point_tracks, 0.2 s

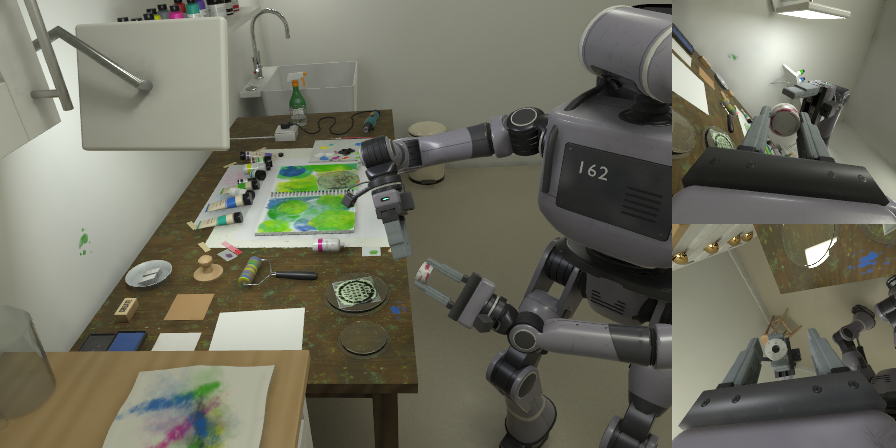R 134 56 1007, 24 97 -7, 27 1 96, 64. L 178 98 975, -83 -49 28, 47 -87 -11, 38. Camera 1547, -8 -86 -51
0: (386.8, 193.5, 1.016)
1: (398.0, 251.8, 0.966)
2: (404.2, 249.9, 1.047)
10: (481.9, 305.6, 0.941)
11: (433.4, 260.0, 0.971)
12: (418.6, 285.7, 0.978)

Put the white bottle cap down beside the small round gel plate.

0: (389.9, 195.1, 1.001)
1: (402.6, 253.5, 0.948)
2: (409.1, 252.4, 1.028)
10: (481.7, 305.6, 0.941)
11: (432.8, 260.7, 0.972)
12: (418.8, 285.1, 0.978)
